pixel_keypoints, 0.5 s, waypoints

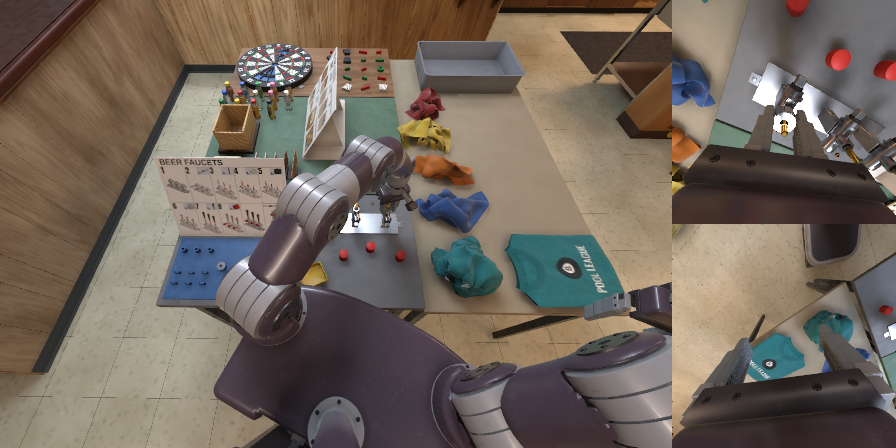R 553 194 531, 0 50 87, -91 -37 21, 94. L 181 -54 959, 0 50 87, -96 25 -15, 29. Base. Head 25 60. Camera 918, 0 -50 -87

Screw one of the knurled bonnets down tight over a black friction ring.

R849627500815667500750629500 L557444500550482494551469506 B500500500
